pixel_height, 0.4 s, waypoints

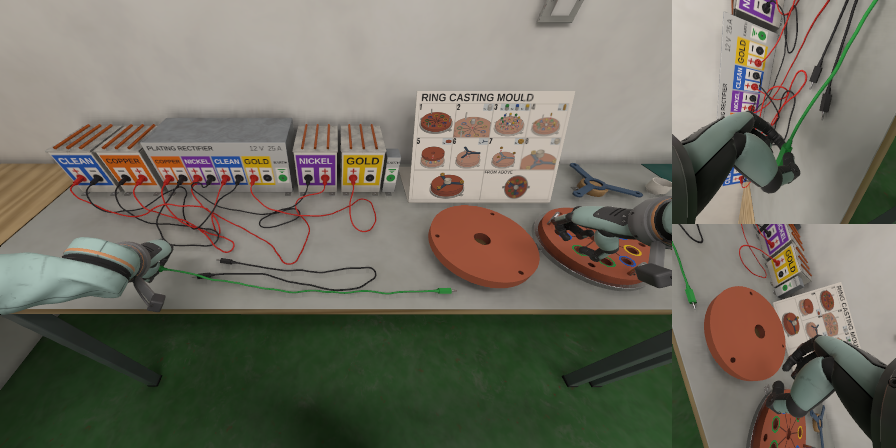R 413 347 285, 28 96 11, -37 0 93, 9, tips 14 24 91, 15 55 91, 6 37 62. L -371 447 304, -46 88 9, -18 0 -98, 1, tips 16 -29 90, 15 -48 91, 6 -38 52. Base. Head 0 34. Camera 508, 0 72 70, 100 0 0

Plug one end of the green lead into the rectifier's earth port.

R572245160500500500501t500500500i500500500m500500500 L139237097499521500499t502479486i505520484m500500501 B500500500
